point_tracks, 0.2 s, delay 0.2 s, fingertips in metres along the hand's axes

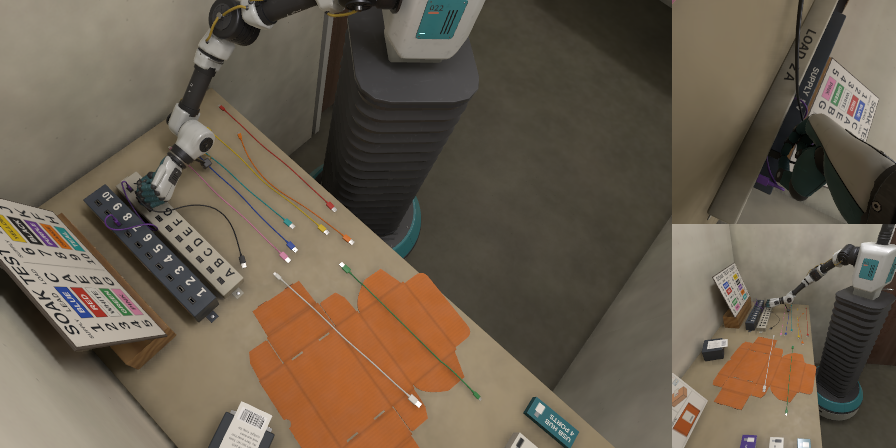R -524 -74 1248, -96 27 11, 21 91 -36, 0, tips 16 38 107, 19 52 108, 7 45 63, -10 43 56, -22 42 51. Base. Camera 2041, 11 -40 -91
0: (176.9, 182.1, 1.235)
1: (134.6, 191.5, 1.252)
2: (135.1, 198.3, 1.245)
3 thumb: (0.016, 0.038, 0.107)
4 index: (0.019, 0.052, 0.108)
5 middle: (0.007, 0.045, 0.063)
6 ring: (-0.010, 0.043, 0.056)
7 little: (-0.022, 0.042, 0.051)
base: (0.000, 0.000, 0.000)

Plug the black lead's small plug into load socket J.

0: (177.2, 181.7, 1.240)
1: (135.2, 191.1, 1.258)
2: (135.7, 197.8, 1.251)
3 thumb: (0.019, 0.051, 0.099)
4 index: (0.022, 0.040, 0.100)
5 middle: (0.007, 0.045, 0.064)
7 little: (-0.021, 0.041, 0.052)
